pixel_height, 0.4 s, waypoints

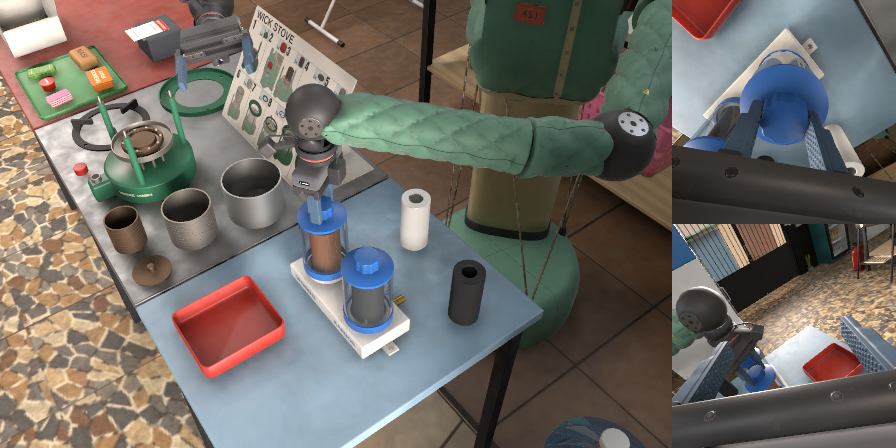R -242 606 964, 14 14 -98, -98 17 -12, 110. L -66 798 817, 0 100 0, 37 0 93, 43. Base. Camera 1002, -4 72 70, 100 5 0

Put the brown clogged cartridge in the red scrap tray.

R224082383509504500500 L317148342500501501488 B500500500
